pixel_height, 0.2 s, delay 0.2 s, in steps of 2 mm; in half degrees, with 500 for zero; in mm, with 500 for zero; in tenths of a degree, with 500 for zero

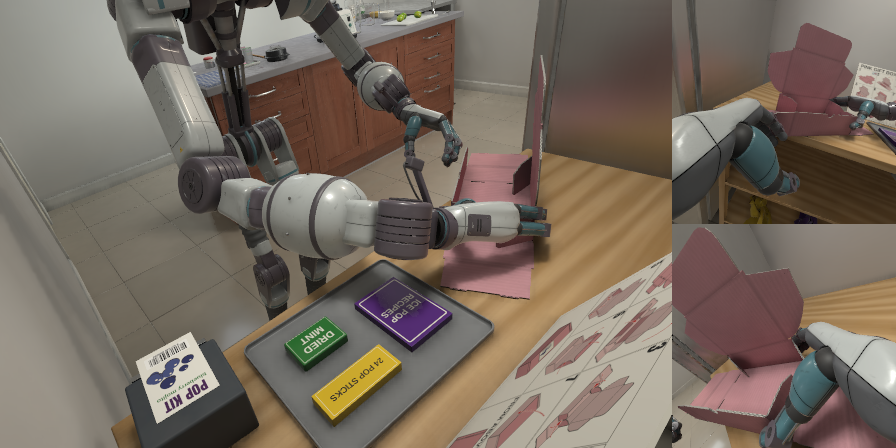R 233 438 653, 31 51 81, 93 1 -36, 119, tips 22 -22 146, 30 141 145, 6 141 147. L 176 449 957, -16 67 -73, -93 16 34, 64, tips 22 -16 153, 30 -100 155, 5 -100 155. Base. Camera 1363, -7 54 84, 99 14 0

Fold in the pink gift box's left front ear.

R490216461501499502500t499518505i498489504m499490502 L440158456500500500501t500500500m500500500 B500500500
